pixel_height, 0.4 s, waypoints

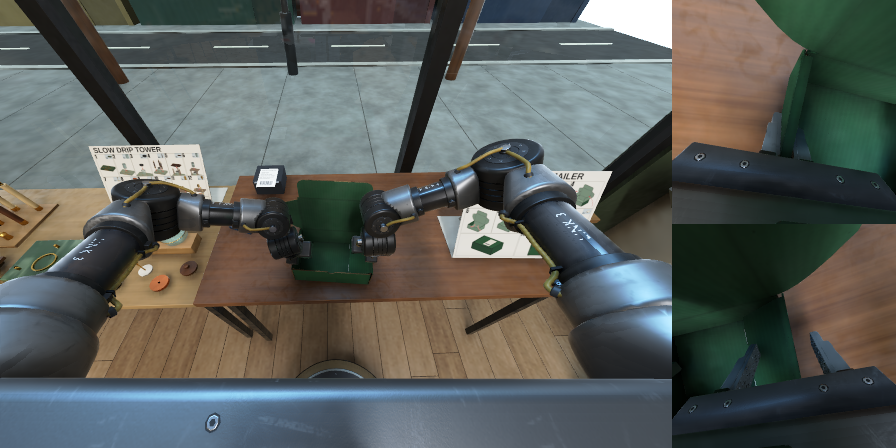R 103 628 385, 3 90 43, 100 0 -7, 70. L -126 673 400, 3 92 40, 100 0 -7, 9. Base. Head 0 52. Camera 696, 0 79 62, 100 0 0

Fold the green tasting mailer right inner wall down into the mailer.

R365253039500500500463 L299253016503499499491 B500500500
